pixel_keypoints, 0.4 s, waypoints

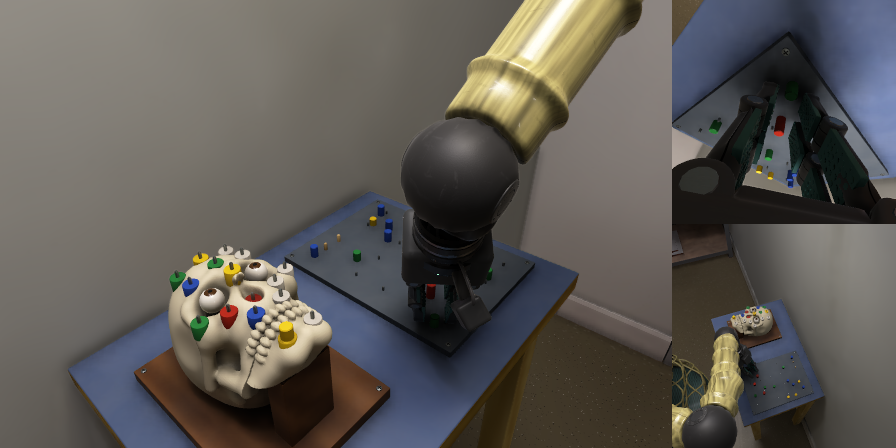R 116 85 563, 10 53 84, -99 -3 13, 23. Camera 414, -5 -84 -54

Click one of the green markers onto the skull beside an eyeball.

R607533499607608502588608497
